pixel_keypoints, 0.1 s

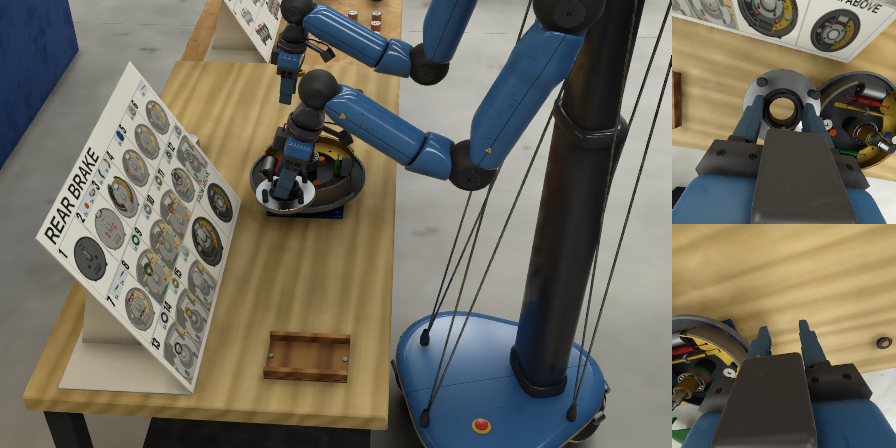R -116 -313 2047, -13 76 64, 17 -62 77, 42. L -106 -83 1701, -33 73 60, 2 -62 78, 56. Base. Camera 2038, -1 -78 -63

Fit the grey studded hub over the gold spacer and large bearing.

R456238500448314500454295500 L471319510454377508451405513
